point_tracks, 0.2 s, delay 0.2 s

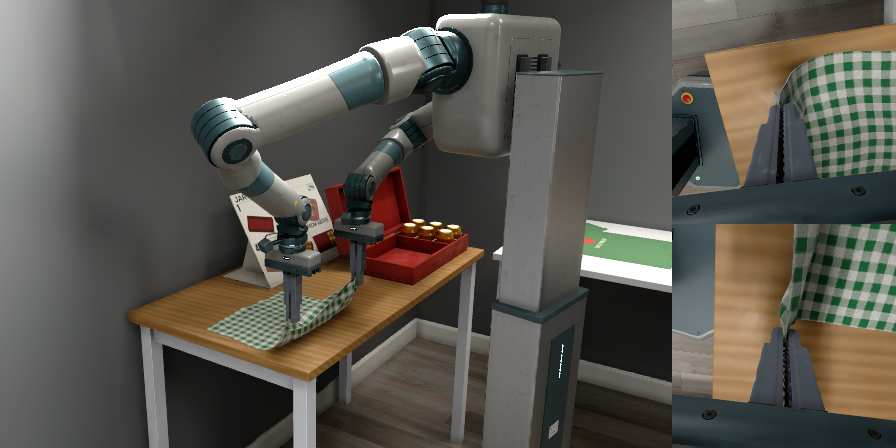R 58 153 1766, -1 96 27, -84 -16 52, 3. L -101 218 1524, -1 96 26, -84 -15 52, 2. Base. Camera 700, 1 -96 -26
0: (357.4, 237.0, 1.733)
1: (360.0, 280.0, 1.760)
2: (352.7, 278.3, 1.772)
10: (291.7, 267.4, 1.493)
11: (288.2, 314.7, 1.530)
12: (295.9, 316.9, 1.518)
base: (0.000, 0.000, 0.000)

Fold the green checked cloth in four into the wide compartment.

0: (371.8, 256.7, 1.722)
1: (374.5, 299.8, 1.748)
2: (366.6, 297.8, 1.761)
10: (308.2, 290.4, 1.481)
11: (304.7, 337.6, 1.518)
12: (311.7, 339.7, 1.507)
